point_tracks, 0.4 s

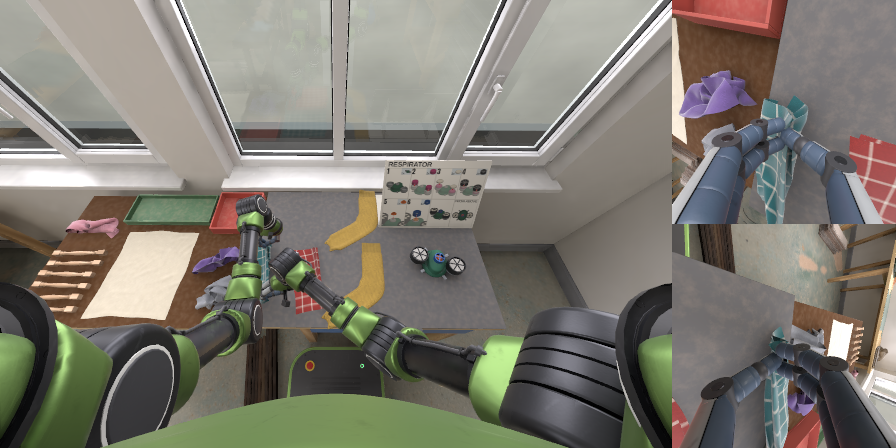R -248 251 846, -69 53 50, -68 -23 -70, 0, tips 0 -11 144, 12 0 145, -12 -2 145. L -280 77 956, -35 55 76, 93 8 37, 0, tips 0 5 145, 12 -7 146, -12 -5 146. Base. Head 0 57. Camera 1682, 0 -54 -84
0: (284.6, 280.0, 0.786)
1: (267.3, 294.1, 0.853)
2: (262.3, 293.9, 0.839)
3: (0.000, -0.011, 0.144)
4: (0.012, 0.000, 0.145)
5: (-0.012, -0.002, 0.145)
10: (269.4, 226.1, 0.865)
11: (267.7, 242.3, 0.960)
12: (262.5, 242.1, 0.952)
13: (0.000, 0.005, 0.145)
14: (0.012, -0.007, 0.146)
15: (-0.012, -0.005, 0.146)
base: (0.000, 0.000, 0.000)
head: (0.002, 0.999)

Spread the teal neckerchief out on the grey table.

0: (293.7, 280.8, 0.806)
1: (276.7, 294.7, 0.874)
2: (271.8, 294.5, 0.860)
3: (0.000, 0.006, 0.135)
4: (0.012, -0.012, 0.138)
5: (-0.012, -0.015, 0.137)
10: (282.6, 228.7, 0.891)
11: (276.0, 244.0, 0.981)
12: (271.2, 243.5, 0.972)
13: (0.000, -0.016, 0.133)
14: (0.012, 0.009, 0.138)
15: (-0.012, 0.011, 0.138)
